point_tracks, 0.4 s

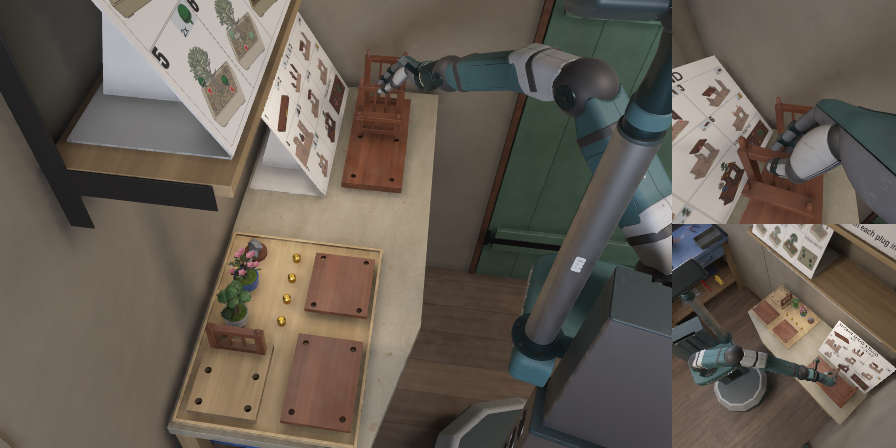R 114 -334 1508, -67 37 64, 19 -75 63, 10, tips 15 33 125, 22 56 126, 3 58 125. Base. Camera 2010, 0 -63 -77
0: (419.3, 58.7, 1.431)
1: (380.9, 89.1, 1.499)
2: (382.6, 81.7, 1.518)
3: (0.015, 0.033, 0.125)
4: (0.022, 0.056, 0.126)
5: (0.003, 0.058, 0.125)
base: (0.000, 0.000, 0.000)

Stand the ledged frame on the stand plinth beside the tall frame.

0: (419.6, 60.5, 1.438)
1: (382.0, 90.1, 1.508)
2: (383.1, 85.1, 1.521)
3: (0.017, 0.045, 0.122)
4: (0.020, 0.047, 0.123)
5: (0.004, 0.056, 0.124)
base: (0.000, 0.000, 0.001)
